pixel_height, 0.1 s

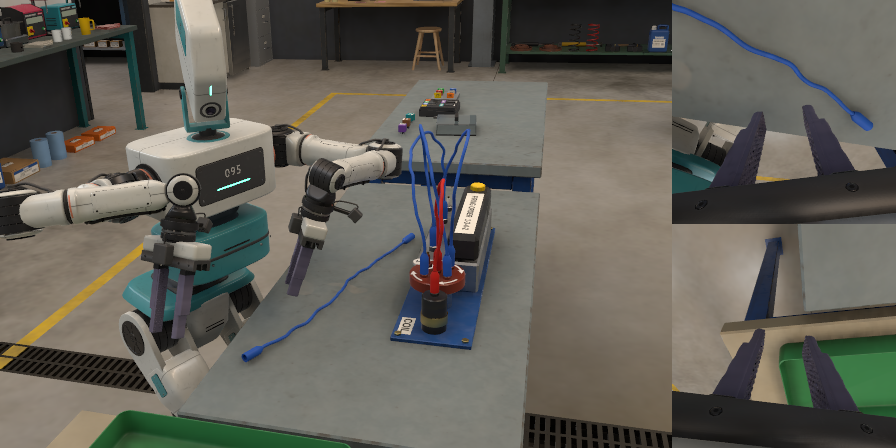R -338 685 1173, -16 93 -34, 86 -4 -52, 44. L -122 734 1429, -33 94 -7, 14 -2 -99, 44. Base. Camera 826, -1 38 92, 100 4 0

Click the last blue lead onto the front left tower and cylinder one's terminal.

R173327137500502499500 L297278094499517495500 B500500500
